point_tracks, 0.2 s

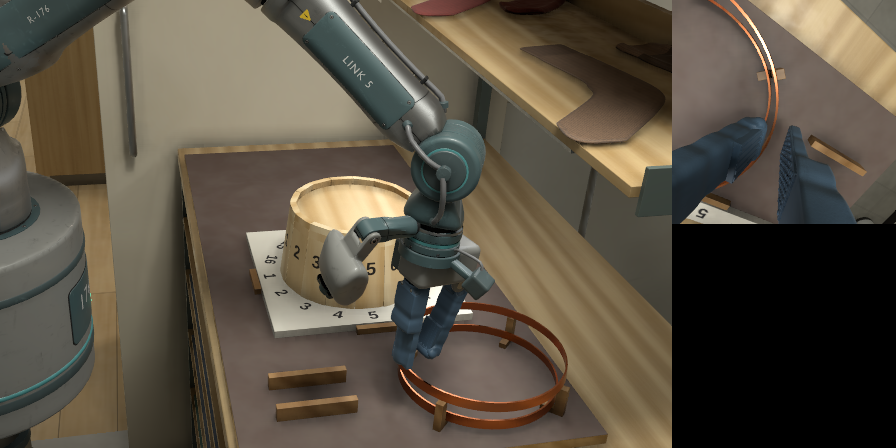R 85 154 1023, -15 90 41, -85 10 -52, 18. Base. Camera 701, 5 -89 -46
0: (425.2, 264.0, 0.974)
1: (418.7, 349.5, 1.033)
2: (393.3, 355.0, 1.013)
base: (0.000, 0.000, 0.000)

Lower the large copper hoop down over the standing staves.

0: (425.8, 278.0, 0.982)
1: (419.2, 362.0, 1.041)
2: (394.1, 367.8, 1.022)
